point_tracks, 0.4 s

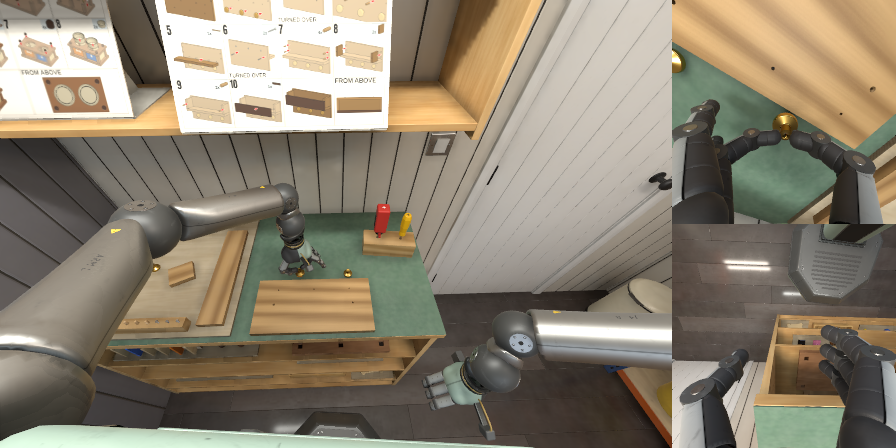R 288 421 616, 0 69 73, -99 10 -10, 83, tips 0 -51 145, 23 50 147, 0 50 146, -23 50 147. L -123 155 829, 0 68 73, -87 36 -34, 8, tips 0 15 129, 23 -79 145, 0 -11 130, -23 -81 144. Base. Head 2 47. Camera 1641, 0 -68 -73
0: (468.2, 379.8, 0.528)
1: (468.5, 386.8, 0.621)
2: (429.7, 393.8, 0.611)
3: (0.000, -0.051, 0.145)
4: (0.023, 0.050, 0.147)
5: (0.000, 0.050, 0.146)
6: (-0.023, 0.050, 0.147)
10: (294.6, 247.0, 0.741)
11: (295.0, 270.4, 0.824)
12: (302.6, 266.9, 0.833)
13: (0.000, 0.015, 0.129)
14: (0.023, -0.079, 0.145)
15: (0.000, -0.011, 0.130)
16: (-0.023, -0.081, 0.144)
base: (0.000, 0.000, 0.000)
head: (0.040, 0.820)

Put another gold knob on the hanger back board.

0: (468.4, 379.8, 0.528)
1: (468.7, 386.8, 0.621)
2: (429.9, 393.7, 0.611)
4: (0.023, 0.050, 0.146)
5: (0.000, 0.050, 0.147)
10: (312.6, 247.6, 0.774)
11: (312.3, 269.4, 0.859)
12: (317.4, 266.9, 0.866)
13: (0.000, 0.011, 0.126)
14: (0.023, -0.079, 0.144)
15: (0.000, -0.003, 0.126)
head: (0.038, 0.820)
